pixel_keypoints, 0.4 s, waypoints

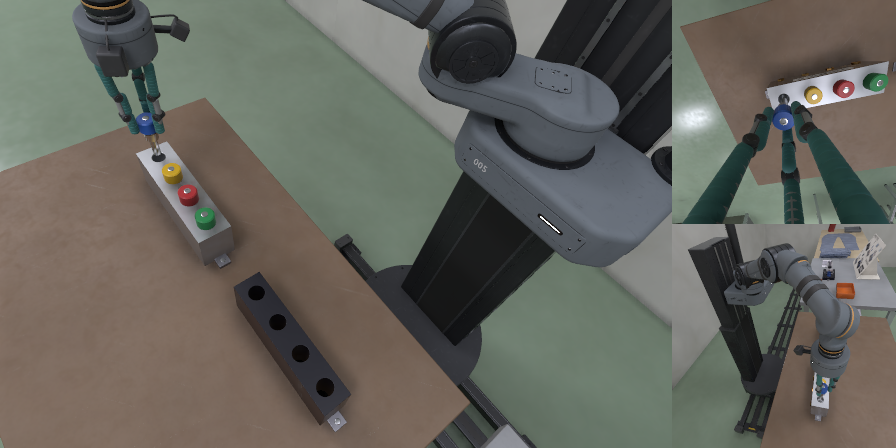R -335 -182 754, -11 57 82, 93 36 -12, 33. Base. Camera 726, 12 -57 -82

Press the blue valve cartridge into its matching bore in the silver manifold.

R297280534305356529326369530 B500500500
